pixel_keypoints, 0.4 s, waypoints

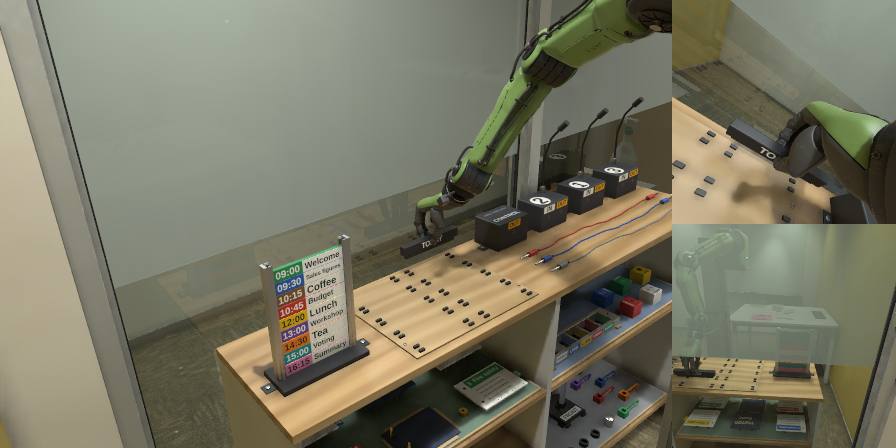R 230 33 1407, 3 88 47, -56 -37 74, 14, tips 15 32 124, 24 61 126, 7 61 125, -10 43 55. Base. Camera 698, -7 -91 -41

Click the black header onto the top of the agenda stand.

R593452496593521501588516494t502512496i499494498m500496498r500499501 B500500500
